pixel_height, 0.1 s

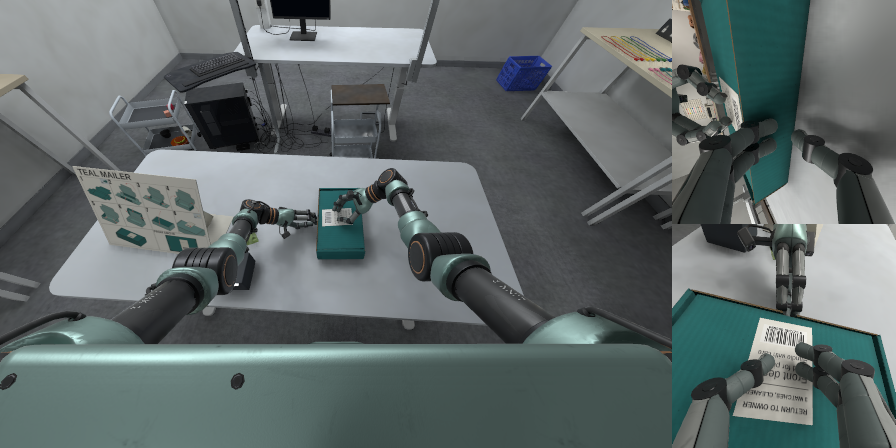R 11 687 483, -71 71 0, -21 -20 96, 21, tips 0 -19 145, 12 20 147, -12 19 146. L -94 736 479, 81 55 21, -56 83 -1, 14, tips 0 16 145, 12 -15 146, -12 -15 146. Base. Head 0 57. Camera 773, 0 84 54, 100 0 0

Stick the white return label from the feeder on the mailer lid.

R333214082500500500504t500496502i500501500m500501501 L311221036500500500499t500500500i500500500m500501500 B500500500
